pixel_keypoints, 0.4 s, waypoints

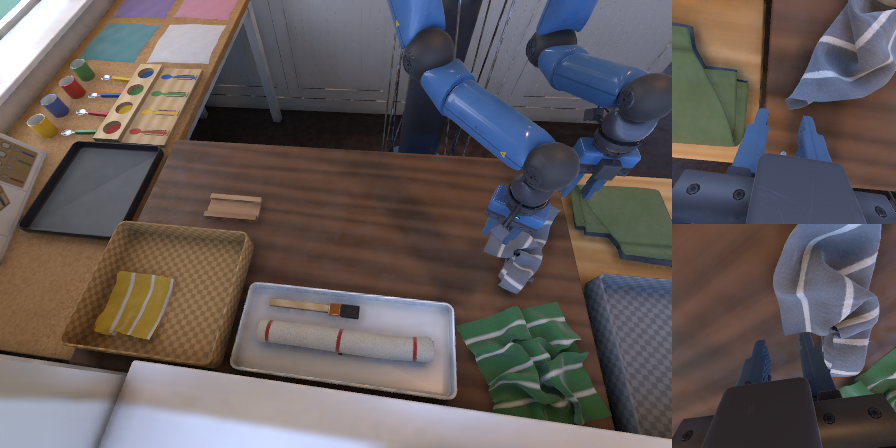R 348 18 708, 6 48 88, 85 43 -29, 33. L 522 -73 715, 6 59 80, -97 -14 18, 33. Base. Camera 1540, -6 -49 -87

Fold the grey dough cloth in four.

R686469507650505505675520505 L756392536712451530735447545 B500500500
